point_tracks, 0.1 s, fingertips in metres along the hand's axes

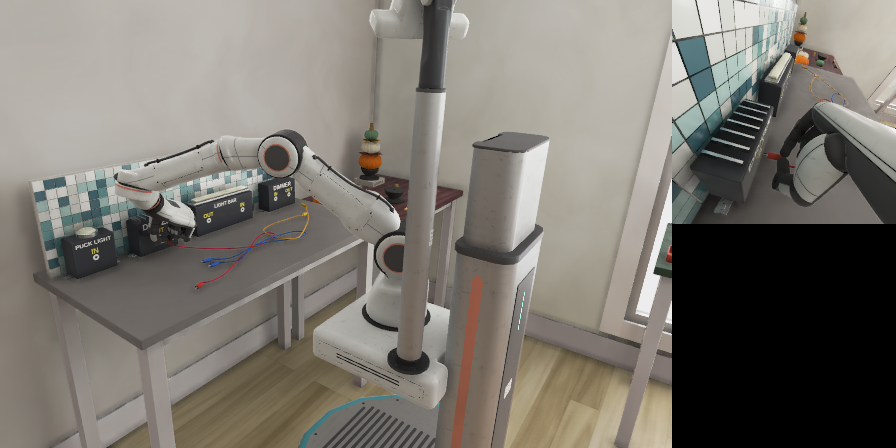R -515 55 1481, -30 77 56, 68 -24 70, 0, tips 24 53 155, 26 76 157, 10 63 93, -14 60 83, -31 58 75. Base. Camera 615, 2 -94 -35
0: (171.4, 210.0, 1.413)
1: (164.3, 241.7, 1.474)
2: (170.2, 240.0, 1.487)
3 thumb: (0.024, 0.053, 0.155)
4 index: (0.026, 0.076, 0.157)
5 middle: (0.010, 0.063, 0.093)
6 ring: (-0.014, 0.060, 0.083)
7 little: (-0.031, 0.058, 0.075)
base: (0.000, 0.000, 0.000)

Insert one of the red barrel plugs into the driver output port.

0: (169.8, 209.5, 1.417)
1: (162.8, 241.2, 1.477)
2: (168.8, 239.5, 1.491)
3 thumb: (0.025, 0.057, 0.153)
4 index: (0.027, 0.072, 0.155)
7 little: (-0.030, 0.058, 0.075)
